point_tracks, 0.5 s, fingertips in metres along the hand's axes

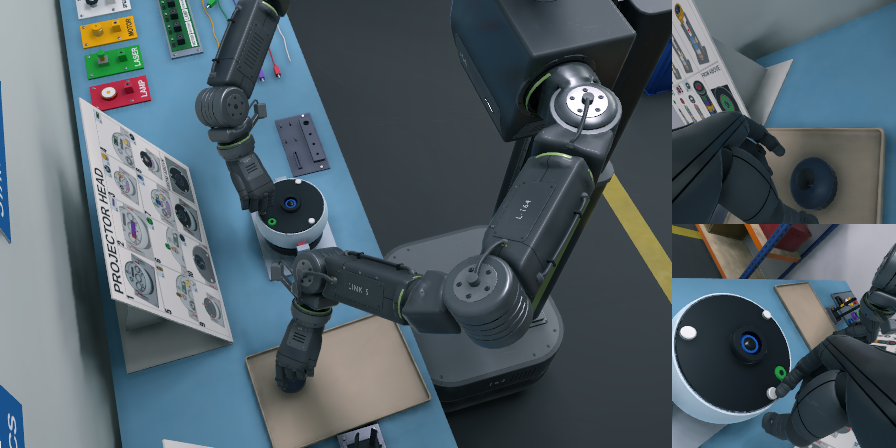R -144 -38 1333, -13 55 82, 62 69 -37, 9, tips 12 24 104, 13 54 105, 5 37 62, -8 34 55, -18 33 50. L -72 238 1220, 0 55 84, 39 -77 51, 41, tips 12 -3 105, 13 -76 105, 5 -37 62, -8 -33 56, -18 -33 50. Base. Camera 1202, 0 -55 -83
0: (259.5, 161.6, 1.234)
1: (251.9, 197.0, 1.338)
2: (261.0, 207.7, 1.328)
3 thumb: (0.012, 0.024, 0.104)
4 index: (0.013, 0.054, 0.105)
5 middle: (0.005, 0.037, 0.062)
6 ring: (-0.008, 0.034, 0.055)
7 little: (-0.018, 0.033, 0.050)
10: (288.6, 334.4, 1.120)
11: (299.9, 349.0, 1.236)
12: (284.5, 380.5, 1.205)
13 thumb: (0.012, -0.003, 0.105)
14 index: (0.013, -0.076, 0.105)
15 middle: (0.005, -0.037, 0.062)
16 ring: (-0.008, -0.033, 0.056)
17 little: (-0.018, -0.033, 0.050)
base: (0.000, 0.000, 0.000)

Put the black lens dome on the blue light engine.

0: (262.5, 101.2, 1.245)
1: (258.7, 139.8, 1.351)
2: (266.9, 150.7, 1.339)
4 index: (0.012, 0.055, 0.106)
7 little: (-0.018, 0.033, 0.049)
10: (288.1, 334.6, 1.120)
11: (299.5, 349.0, 1.236)
12: (284.1, 380.7, 1.205)
14 index: (0.012, -0.076, 0.105)
